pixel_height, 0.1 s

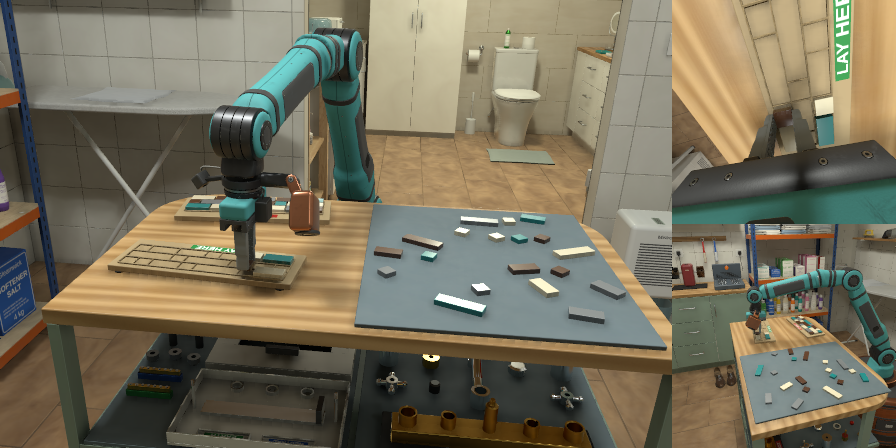R -148 450 966, 0 100 1, 19 -1 98, 24. Camera 492, 1 37 93, 100 -2 0

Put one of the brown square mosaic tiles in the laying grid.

R245263032500500500476
